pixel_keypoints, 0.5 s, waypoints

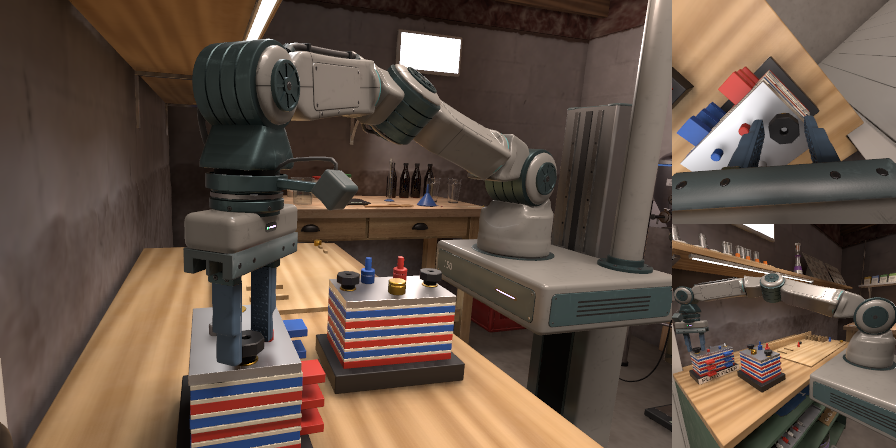R -83 105 394, -4 99 16, -36 14 -92, 44. Base. Camera 1180, 4 -98 -17

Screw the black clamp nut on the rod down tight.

R410475497429660455390675546 B500500500
